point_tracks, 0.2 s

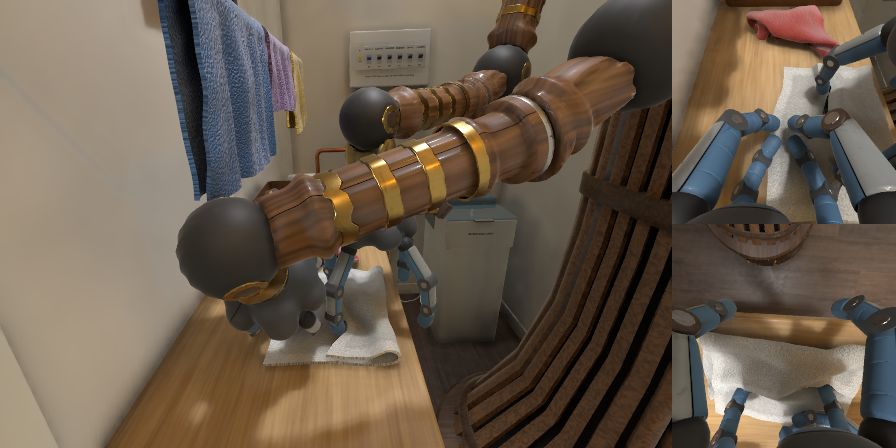R 64 120 562, 7 93 36, -67 31 -68, 162, tips 0 -91 179, 90 0 179, 0 91 178, -91 0 179. L -74 120 536, 4 36 93, 70 -68 23, 21, tips 0 20 178, 21 0 177, 0 -20 177, -20 0 177. Base. Camera 1202, -3 -93 -36
0: (371.6, 228.4, 0.518)
1: (402.6, 272.3, 0.624)
2: (337.5, 323.0, 0.500)
3: (0.000, -0.091, 0.179)
4: (0.090, 0.000, 0.179)
5: (0.000, 0.091, 0.178)
6: (-0.091, 0.000, 0.179)
10: (272.9, 284.4, 0.424)
11: (297.9, 289.3, 0.540)
12: (279.2, 308.0, 0.531)
13: (0.000, 0.020, 0.178)
14: (0.021, 0.000, 0.177)
15: (0.000, -0.020, 0.177)
16: (-0.020, 0.000, 0.177)
base: (0.000, 0.000, 0.000)

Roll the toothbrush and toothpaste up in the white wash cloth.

0: (371.7, 228.1, 0.516)
1: (402.7, 271.6, 0.622)
2: (337.4, 323.0, 0.500)
4: (0.091, 0.000, 0.179)
10: (276.0, 286.7, 0.440)
11: (294.7, 295.0, 0.555)
12: (285.9, 304.0, 0.550)
13: (0.000, 0.010, 0.173)
14: (0.007, 0.000, 0.170)
15: (0.000, -0.006, 0.170)
16: (-0.006, 0.000, 0.170)
